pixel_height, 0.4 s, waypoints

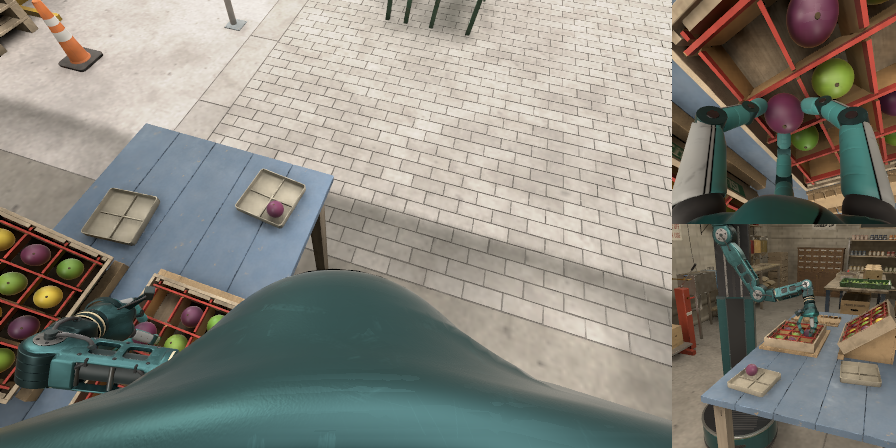R -444 727 106, 0 100 0, 19 0 -98, 44, tips 0 -31 152, 27 16 152, -24 14 152. Base. Camera 799, 0 88 47, 100 0 0

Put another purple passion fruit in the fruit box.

R139332072500500500505t500497500i503502500m497502500 B500500500
